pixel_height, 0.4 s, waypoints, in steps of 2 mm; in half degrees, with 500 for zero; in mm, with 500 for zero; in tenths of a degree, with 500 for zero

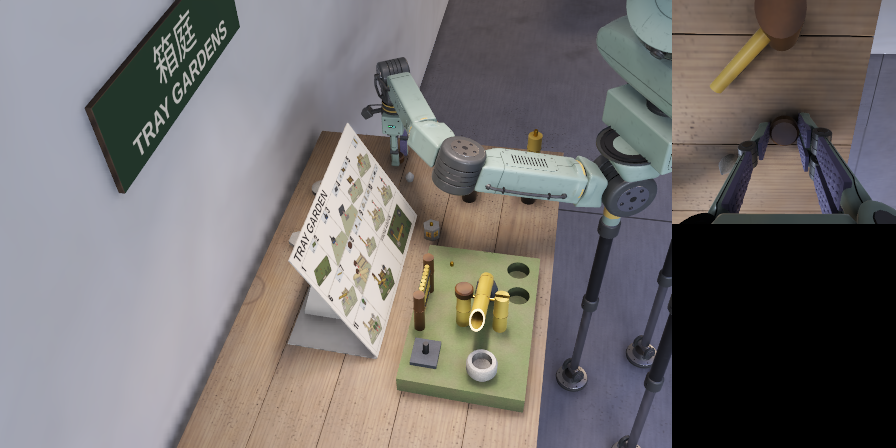R 42 1221 1506, 0 100 0, 26 0 97, 34. Base. Camera 2091, -7 69 72, 100 10 0

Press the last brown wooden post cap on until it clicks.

R396153435500500500467
